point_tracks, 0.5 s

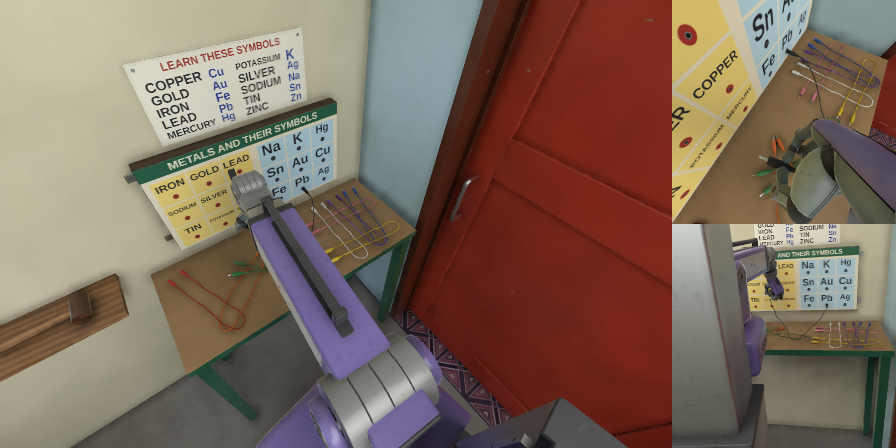R -270 15 893, -65 56 51, 62 0 78, 0, tips 19 36 104, 20 57 103, 7 33 70, -8 29 64, -17 31 57. Base. Camera 855, 0 -67 -74
0: (265.8, 204.1, 0.831)
1: (241.3, 228.0, 0.885)
2: (247.1, 228.0, 0.900)
3: (0.019, 0.036, 0.104)
4: (0.020, 0.057, 0.103)
5: (0.007, 0.033, 0.070)
6: (-0.008, 0.029, 0.064)
7: (-0.017, 0.031, 0.057)
base: (0.000, 0.000, 0.000)

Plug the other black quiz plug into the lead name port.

0: (282.7, 189.7, 0.812)
1: (249.6, 211.1, 0.849)
2: (255.0, 213.1, 0.865)
3: (0.020, 0.046, 0.099)
4: (0.021, 0.049, 0.098)
6: (-0.008, 0.029, 0.063)
7: (-0.016, 0.031, 0.058)
